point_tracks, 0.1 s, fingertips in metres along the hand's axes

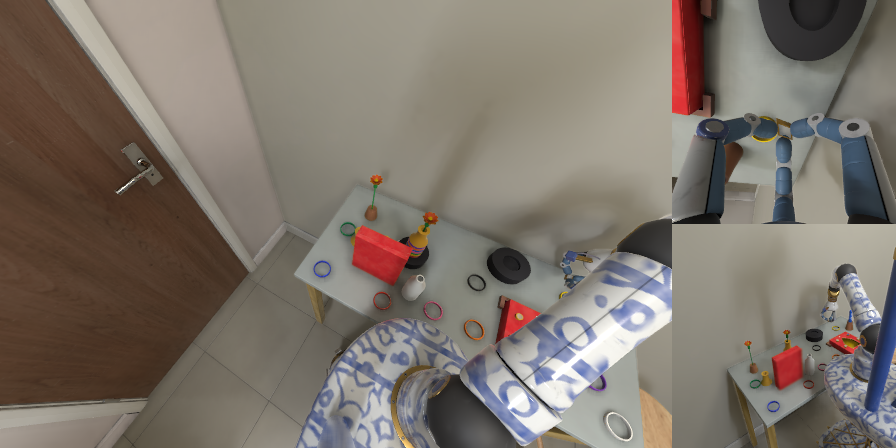R 681 157 719, -2 48 88, 71 -62 35, 14, tips 0 -17 133, 14 8 133, -11 6 132. Base. Camera 767, 0 -55 -83
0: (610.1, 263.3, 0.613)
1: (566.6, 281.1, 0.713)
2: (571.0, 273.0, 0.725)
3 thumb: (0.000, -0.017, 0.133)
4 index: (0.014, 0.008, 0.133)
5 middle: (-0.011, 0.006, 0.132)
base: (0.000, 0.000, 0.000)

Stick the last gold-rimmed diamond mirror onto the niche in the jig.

0: (609.0, 267.5, 0.596)
1: (565.6, 284.8, 0.696)
2: (569.1, 280.6, 0.702)
3 thumb: (0.000, -0.014, 0.131)
4 index: (0.010, 0.004, 0.130)
5 middle: (-0.009, 0.006, 0.132)
